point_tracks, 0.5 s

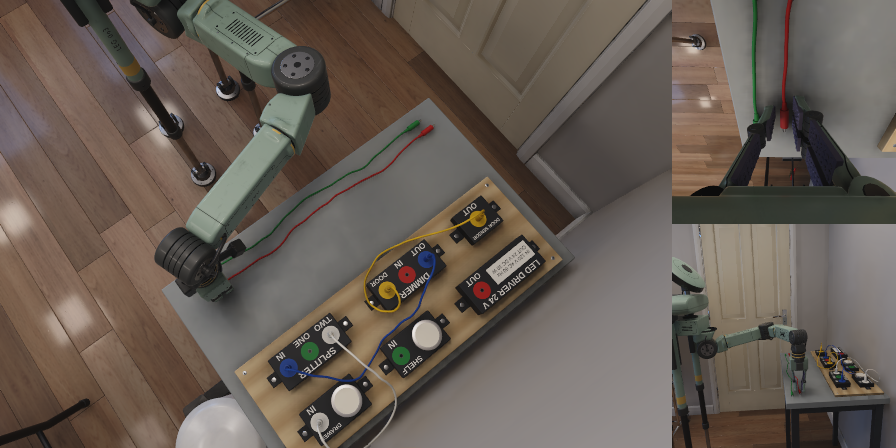R -237 122 988, -4 30 95, 62 76 -21, 22. Base. Camera 1011, 0 -26 -96
0: (202.9, 272.1, 0.873)
1: (210.1, 276.0, 0.992)
2: (222.0, 292.5, 0.984)
base: (0.000, 0.000, 0.000)

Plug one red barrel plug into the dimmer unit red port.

0: (203.9, 272.7, 0.880)
1: (214.0, 280.8, 0.996)
2: (219.7, 288.6, 0.992)
